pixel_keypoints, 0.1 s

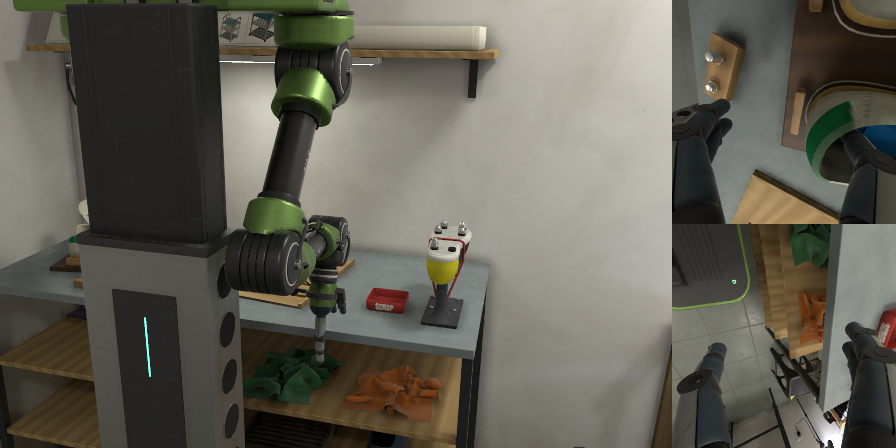R -15 238 1415, 10 79 61, 26 -61 75, 126, tips 0 -75 146, 12 74 147, -12 74 147. L -646 86 1894, -3 100 4, 10 -4 99, 116, tips 0 67 145, 12 -66 147, -12 -66 146. Base. Camera 1498, 1 -96 -29

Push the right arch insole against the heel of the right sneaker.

R486601500t500500500i500500500m500500500 L283480500293538502271544498t500500500i500500500m500500500 B500500500
